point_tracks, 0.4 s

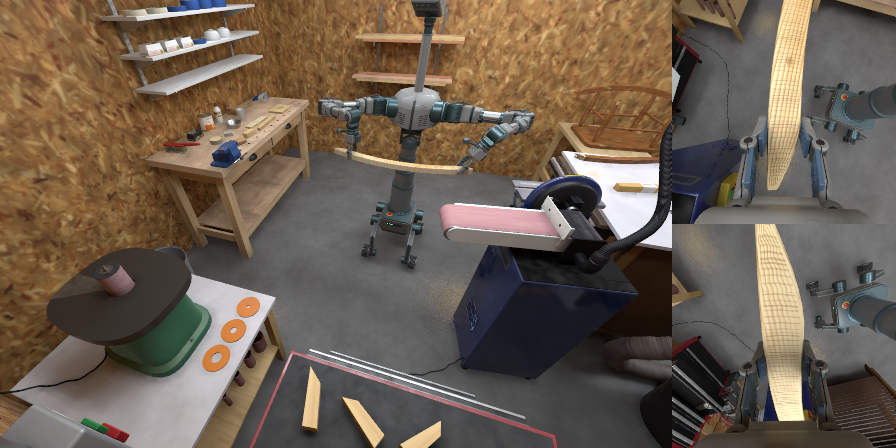R 90 -383 1536, 2 76 65, 59 -53 60, 37. L 623 -278 1388, -55 62 55, 4 -65 76, 37. Base. Camera 1764, -2 -75 -66
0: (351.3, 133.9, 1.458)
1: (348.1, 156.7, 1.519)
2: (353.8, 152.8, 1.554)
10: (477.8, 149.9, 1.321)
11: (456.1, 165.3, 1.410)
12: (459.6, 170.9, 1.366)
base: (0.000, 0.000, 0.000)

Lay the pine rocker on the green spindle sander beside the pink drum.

0: (351.5, 133.8, 1.457)
1: (350.1, 155.2, 1.529)
2: (352.1, 153.9, 1.541)
10: (478.5, 150.0, 1.320)
11: (457.0, 165.8, 1.405)
12: (459.8, 170.5, 1.369)
base: (0.015, -0.050, -0.004)
